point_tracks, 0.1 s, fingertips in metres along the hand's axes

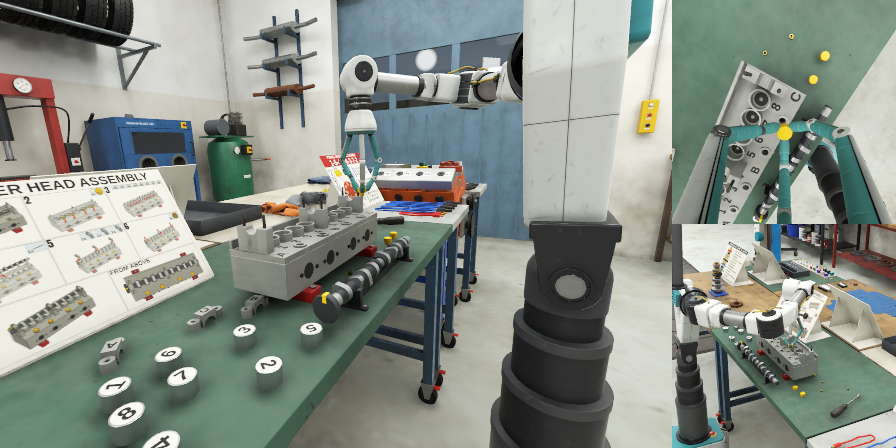R 71 -99 899, 4 97 24, 85 9 -51, 16, tips 0 -13 198, 12 8 199, -14 9 199. Base. Camera 1083, -4 -97 -23
0: (359.8, 142.1, 0.871)
1: (354.8, 186.7, 0.909)
2: (366.6, 187.2, 0.890)
3 thumb: (0.000, -0.013, 0.198)
4 index: (0.012, 0.008, 0.199)
5 middle: (-0.014, 0.009, 0.199)
base: (0.000, 0.000, 0.000)

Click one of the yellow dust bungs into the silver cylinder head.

0: (359.5, 156.5, 0.871)
1: (352.8, 200.5, 0.909)
2: (367.5, 201.4, 0.888)
3 thumb: (0.000, 0.011, 0.188)
4 index: (-0.021, -0.010, 0.182)
5 middle: (0.020, -0.011, 0.182)
